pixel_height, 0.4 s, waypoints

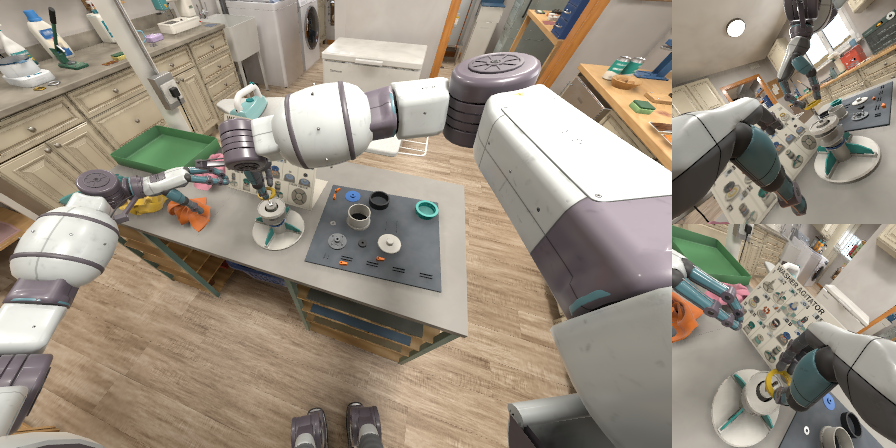R -221 484 515, 0 100 1, -11 -1 99, 31, tips 20 32 153, 34 81 155, 9 86 154. L -414 528 528, 52 80 28, -70 60 -39, 119, tips 21 14 152, 30 -130 154, 6 -130 154. Base. Head -6 52. Camera 702, 0 79 61, 100 0 0

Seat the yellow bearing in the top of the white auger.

R266191197499500501485t503524493i498488496m500490496 L210194174t500500500i500500500m500500500 B500500500
